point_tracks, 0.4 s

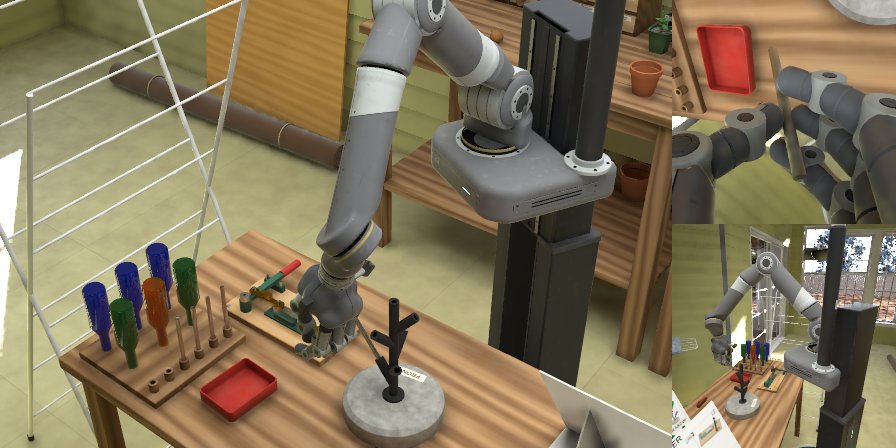R -39 204 1693, -22 66 72, 65 65 -40, 4, tips 0 -12 175, 30 4 176, 0 15 179, -30 0 175. Base. Camera 1388, -3 -82 -58
0: (327.2, 296.7, 1.606)
1: (308.9, 333.0, 1.697)
2: (317.4, 342.2, 1.688)
3: (0.000, -0.012, 0.175)
4: (0.030, 0.004, 0.176)
5: (0.000, 0.015, 0.179)
6: (-0.030, 0.000, 0.175)
base: (0.000, 0.000, 0.000)

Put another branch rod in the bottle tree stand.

0: (382.0, 319.0, 1.560)
1: (360.8, 349.3, 1.658)
2: (369.1, 357.1, 1.652)
3: (0.000, -0.004, 0.171)
5: (0.000, 0.001, 0.174)
6: (-0.030, 0.000, 0.176)
